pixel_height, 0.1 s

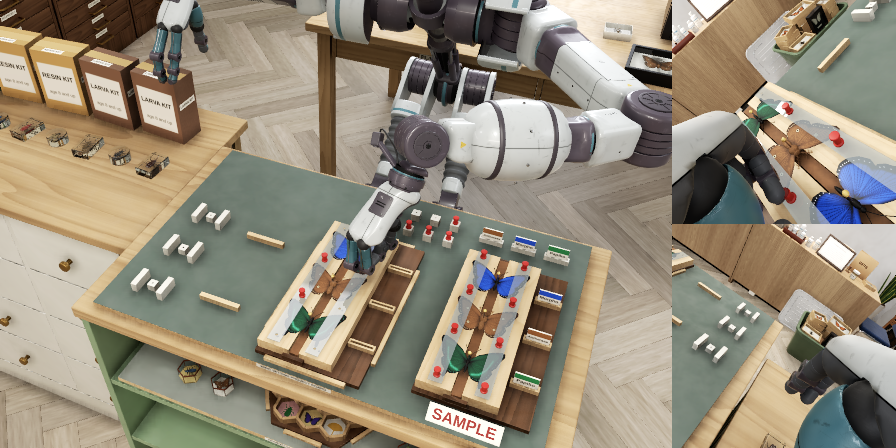R -328 755 1368, 0 100 0, -38 0 -93, 119, tips 21 -14 152, 30 130 154, 6 130 155. L 69 926 914, 8 100 2, 66 -7 75, 6, tips 24 -38 134, 27 -76 134, 9 -54 92. Base. Camera 988, 0 67 74, 100 0 0

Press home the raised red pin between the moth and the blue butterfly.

R185060233500500500500t500500500i500500500 L376260067500501499502t500500500i498495505m500499499 B500500500
